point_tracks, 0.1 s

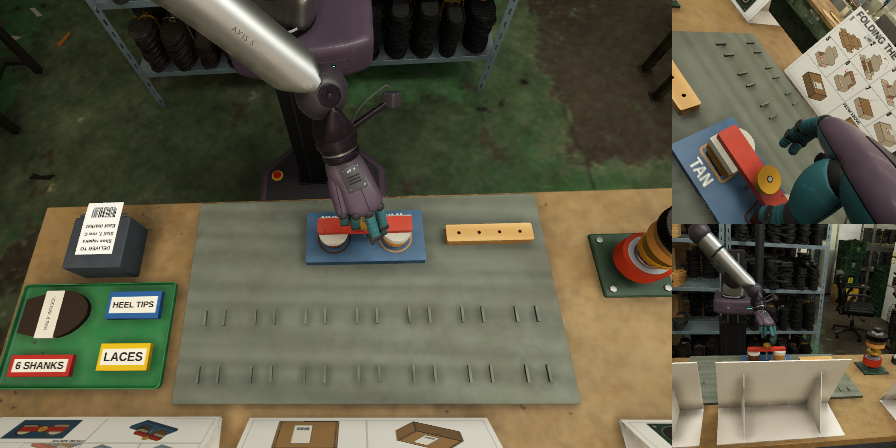R 52 -18 706, 6 39 92, 41 83 -38, 70, tips 15 5 124, 23 90 125, 6 89 125, -10 41 66, -21 39 60. Base. Camera 1634, -7 -39 -92
0: (364.4, 180.5, 0.596)
1: (353.5, 193.3, 0.723)
2: (375.2, 234.2, 0.688)
3: (0.015, 0.005, 0.124)
4: (0.023, 0.090, 0.125)
5: (0.006, 0.089, 0.125)
6: (-0.010, 0.041, 0.066)
7: (-0.021, 0.039, 0.060)
base: (0.000, 0.000, 0.000)

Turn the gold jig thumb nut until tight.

0: (364.3, 181.2, 0.597)
1: (356.0, 198.8, 0.720)
2: (372.3, 229.6, 0.694)
3: (0.015, 0.018, 0.124)
4: (0.023, 0.078, 0.125)
5: (0.006, 0.077, 0.125)
